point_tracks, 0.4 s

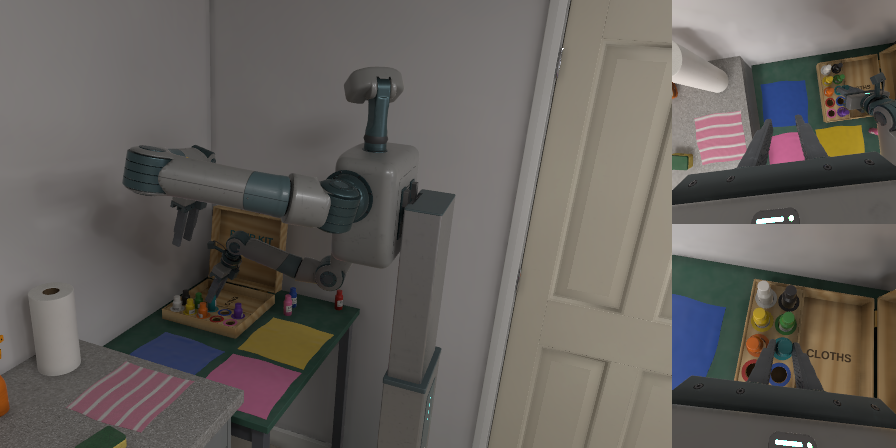R -454 267 2100, -45 78 44, 36 -29 88, 30. L -458 44 1707, -30 86 41, 36 -29 88, 42. Base. Camera 1073, 6 -94 -34
0: (223.1, 271.5, 2.047)
1: (207.5, 298.4, 2.078)
2: (215.1, 292.8, 2.123)
10: (189.4, 202.5, 1.658)
11: (187.6, 234.5, 1.735)
12: (175.0, 241.1, 1.679)
base: (0.000, 0.000, 0.000)

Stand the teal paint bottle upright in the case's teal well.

0: (223.1, 274.8, 2.051)
1: (207.7, 301.5, 2.084)
2: (214.8, 296.2, 2.125)
10: (189.4, 202.5, 1.658)
11: (187.6, 234.5, 1.734)
12: (175.0, 241.1, 1.679)
